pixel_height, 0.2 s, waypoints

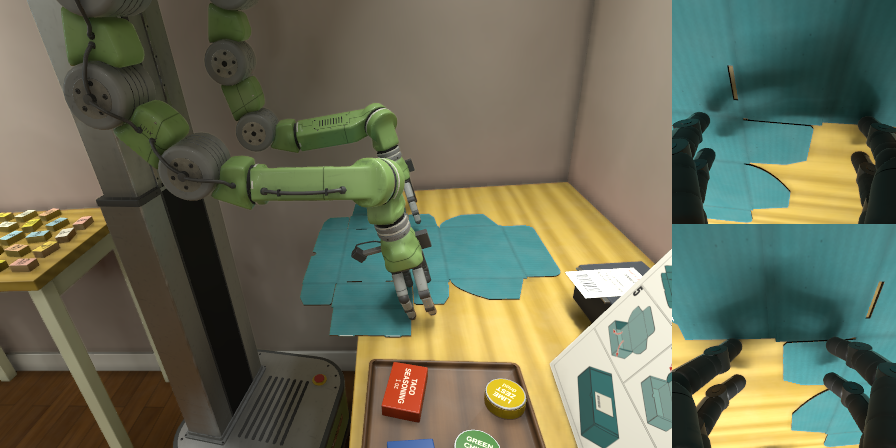R 109 494 659, 28 96 4, 10 -7 99, 74, tips 19 -45 147, 18 45 146, -18 46 146, -18 -45 147. L 147 491 1029, 27 96 -9, 10 7 99, 126, tips 18 74 146, 18 -74 147, -18 -74 147, -18 74 147. Base. Camera 521, -5 44 89, 99 10 0

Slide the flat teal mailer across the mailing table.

R424296021500500502501t499499500i500500501m500500501r500500501 L412211023500500502500t500500500 B502501500
